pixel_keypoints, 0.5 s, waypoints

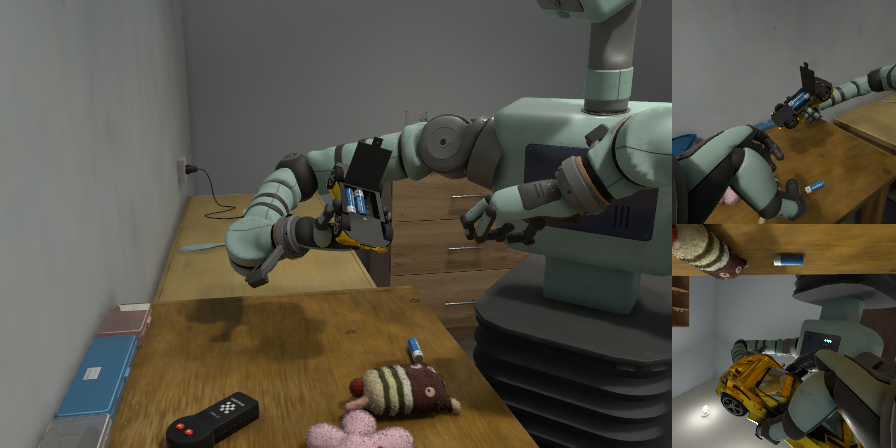R 32 -13 769, 39 -47 -79, 92 24 31, 55, tips 11 4 104, 16 72 105, 2 72 105. L 190 22 707, -15 64 75, 99 6 14, 18, tips 14 -18 91, 14 -60 92, 5 -37 62. Camera 397, 0 -96 -27

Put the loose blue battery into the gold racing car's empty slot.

R454509545462441555503457547t505552484i500464490m501477495 L615508561609607544583607548t500500500i500500500m500500500
